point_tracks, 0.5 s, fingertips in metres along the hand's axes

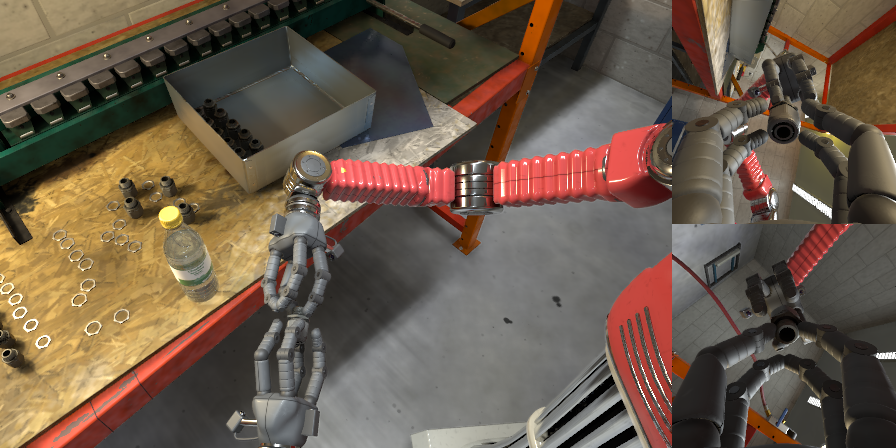R -68 121 713, -8 85 -52, 68 -33 -65, 18, tips 19 -13 145, 18 20 147, -18 5 146, -18 -5 146. L -58 159 703, 9 -88 47, -43 -46 -78, 32, tips 18 24 147, 18 -24 147, -18 -24 147, -18 24 147. Camera 816, -1 -62 -79
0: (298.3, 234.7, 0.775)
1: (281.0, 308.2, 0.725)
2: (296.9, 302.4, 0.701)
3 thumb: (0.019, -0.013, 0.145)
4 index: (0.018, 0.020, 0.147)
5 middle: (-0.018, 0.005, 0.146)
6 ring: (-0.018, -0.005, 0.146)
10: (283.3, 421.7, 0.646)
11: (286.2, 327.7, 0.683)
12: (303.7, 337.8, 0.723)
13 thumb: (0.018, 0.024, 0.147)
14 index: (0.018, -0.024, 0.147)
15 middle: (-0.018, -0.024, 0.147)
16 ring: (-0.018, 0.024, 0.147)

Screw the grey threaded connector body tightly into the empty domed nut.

0: (305.3, 231.2, 0.763)
1: (292.5, 303.5, 0.703)
2: (307.8, 305.6, 0.709)
3 thumb: (0.019, 0.003, 0.138)
4 index: (0.018, -0.006, 0.135)
5 middle: (-0.018, -0.019, 0.132)
6 ring: (-0.018, 0.019, 0.132)
10: (283.6, 421.7, 0.647)
11: (278.4, 331.4, 0.705)
12: (313.5, 334.7, 0.701)
